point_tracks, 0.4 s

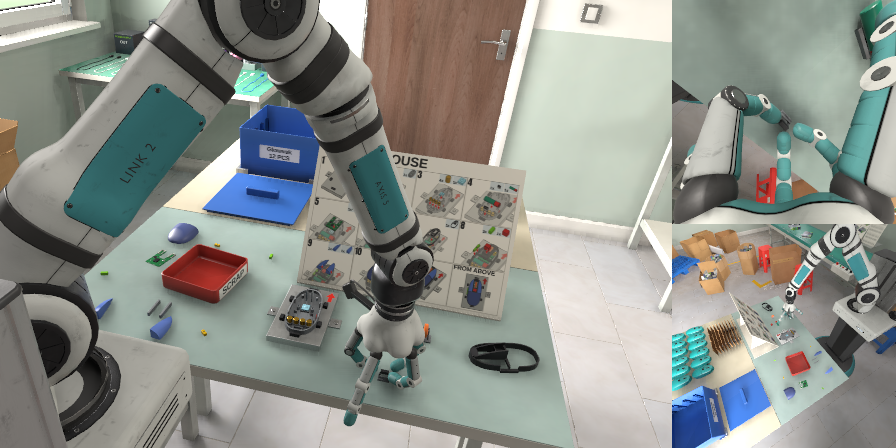R 81 251 872, -4 82 57, 97 17 -17, 22, tips 0 -19 132, 112 -37 129, 11 16 133, -12 16 133, -112 -36 129. Base. Camera 659, 7 -86 -50
0: (390.8, 320.9, 0.804)
1: (370.9, 369.0, 0.875)
2: (395.8, 374.5, 0.868)
3: (0.000, -0.019, 0.132)
4: (0.112, -0.037, 0.129)
5: (0.011, 0.016, 0.133)
6: (-0.012, 0.016, 0.133)
7: (-0.112, -0.036, 0.129)
base: (0.000, 0.000, 0.000)

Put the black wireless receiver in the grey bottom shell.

0: (390.9, 320.9, 0.804)
1: (375.4, 370.0, 0.874)
2: (391.2, 373.5, 0.869)
3: (0.000, -0.010, 0.132)
4: (0.112, -0.037, 0.130)
5: (0.006, 0.009, 0.133)
6: (-0.007, 0.009, 0.133)
